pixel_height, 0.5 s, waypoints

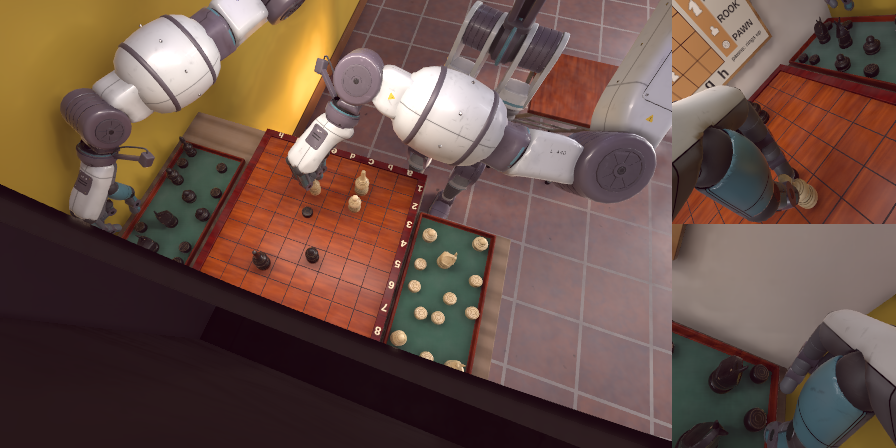R -506 676 297, -9 100 5, -57 -1 -82, 20, tips 21 30 153, 23 86 154, 8 54 93. L -61 633 375, 0 100 0, 71 0 71, 0, tips 21 -44 154, 24 -72 155, 9 -55 84. Base. Camera 754, -1 93 38, 100 1 0

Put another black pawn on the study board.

R127219063500500500499t500500500i500500500m500500499 L313178114500500500500t501494498i501506498m500500500 B500500500
